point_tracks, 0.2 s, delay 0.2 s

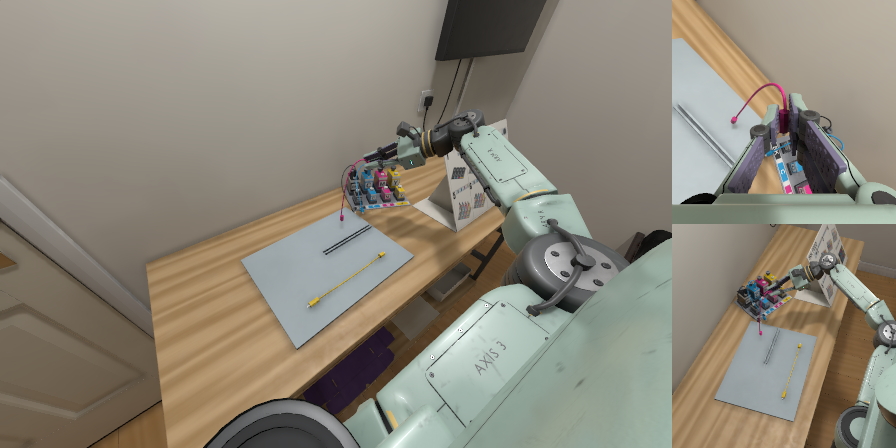R 104 -179 652, -77 11 62, 19 -90 39, 11. Base. Head -32 41. Camera 532, 0 -75 -66
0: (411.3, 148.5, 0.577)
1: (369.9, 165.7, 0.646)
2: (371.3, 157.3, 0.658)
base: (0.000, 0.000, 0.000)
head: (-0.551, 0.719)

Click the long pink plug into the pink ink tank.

0: (431.5, 160.8, 0.573)
1: (389.8, 158.3, 0.651)
2: (394.7, 151.5, 0.656)
